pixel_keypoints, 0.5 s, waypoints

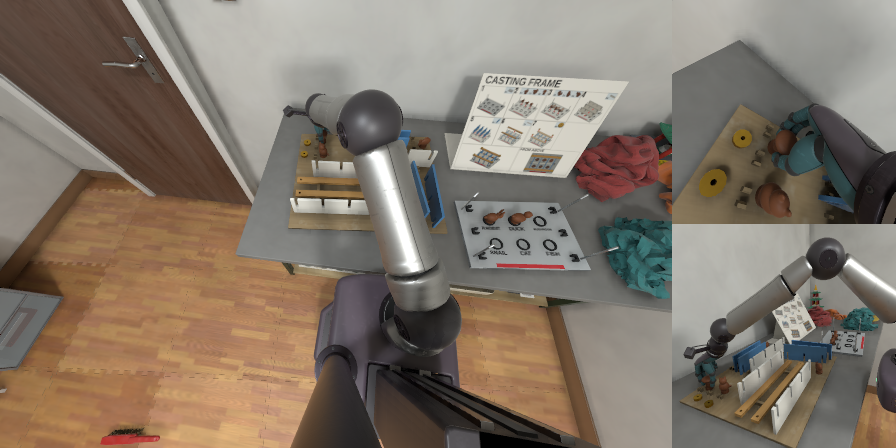R -53 -340 875, 0 44 90, 11 -89 44, 23, tips 15 27 125, 24 66 125, 6 64 126, -10 40 66, -21 39 60. Base. Camera 671, 0 -44 -90

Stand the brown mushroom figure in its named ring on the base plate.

R484328500485372505486366495t500509498i500495500m500494499r500500499l500500499 B500500500
